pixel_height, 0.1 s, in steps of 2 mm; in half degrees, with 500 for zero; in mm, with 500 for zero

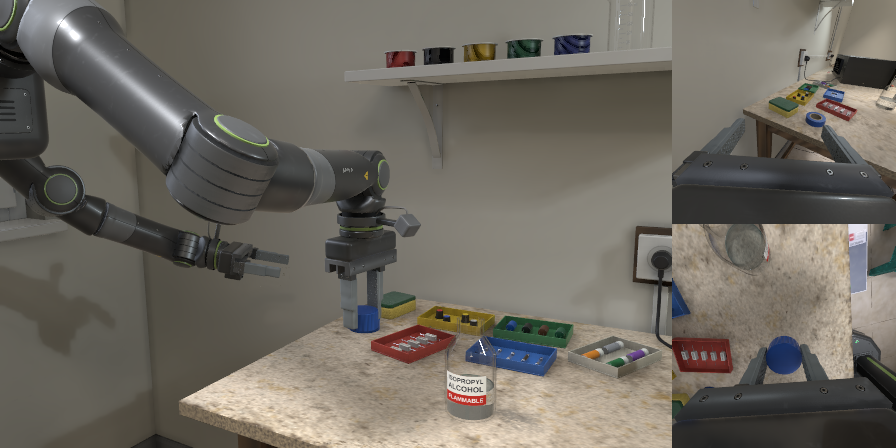R 34 278 861, 0 100 0, -66 0 -75, 46. L -129 298 1283, 98 18 -7, -7 0 -100, 110. Camera 1122, 0 16 99, 100 2 0

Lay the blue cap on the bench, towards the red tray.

R348340400500500500490 L278264412
